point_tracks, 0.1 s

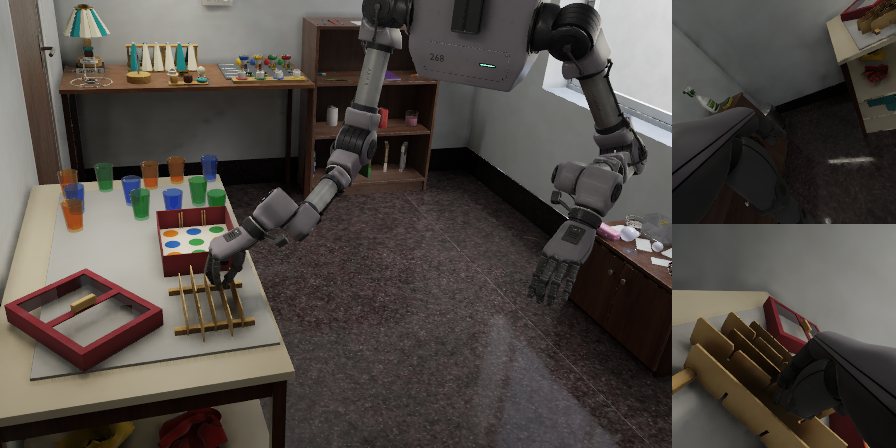R -266 139 1468, -24 89 39, -86 -1 -50, 0, tips 15 42 124, 21 54 126, 5 52 124, -12 41 57, -27 39 53. L 441 124 1298, -6 89 45, 68 -29 67, 96, tips 15 12 123, 26 -105 124, 5 -106 125, -16 -106 122, -40 -102 103. Base. Camera 862, 6 -89 -45
0: (229.8, 237.4, 1.421)
1: (225.0, 282.6, 1.473)
2: (216.9, 282.9, 1.463)
3: (0.015, 0.042, 0.124)
4: (0.021, 0.054, 0.126)
5: (0.005, 0.052, 0.124)
6: (-0.012, 0.041, 0.057)
7: (-0.027, 0.039, 0.053)
10: (561.4, 231.8, 1.244)
11: (560.9, 273.6, 1.337)
12: (535.3, 293.6, 1.259)
13: (0.015, 0.012, 0.123)
14: (0.026, -0.105, 0.124)
15: (0.005, -0.106, 0.125)
16: (-0.016, -0.106, 0.122)
17: (-0.040, -0.102, 0.103)
base: (0.000, 0.000, 0.000)

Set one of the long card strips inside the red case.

0: (229.4, 222.4, 1.406)
1: (224.6, 268.5, 1.458)
2: (216.3, 268.8, 1.448)
3: (0.020, 0.076, 0.104)
4: (0.019, 0.031, 0.115)
5: (0.005, 0.037, 0.115)
6: (-0.012, 0.041, 0.056)
7: (-0.027, 0.039, 0.052)
10: (561.4, 232.0, 1.244)
11: (560.9, 273.8, 1.337)
12: (535.3, 293.7, 1.259)
